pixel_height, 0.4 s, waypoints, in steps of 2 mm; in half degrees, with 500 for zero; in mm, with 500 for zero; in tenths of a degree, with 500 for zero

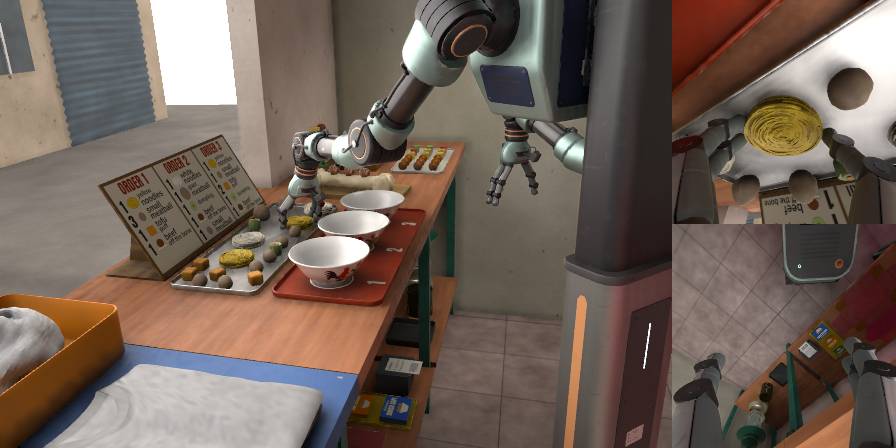R 448 463 1475, 0 100 0, -88 0 -47, 126, tips 0 -75 146, 12 74 147, -12 74 147. L -131 515 1511, -21 94 27, -78 0 -62, 82, tips 0 50 145, 12 -49 146, -12 -49 147. Base. Camera 1380, -2 33 94, 100 5 0

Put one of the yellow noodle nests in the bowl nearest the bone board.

R513194459 L297219432500500500482t500493500i500506500m500506500 B500500500
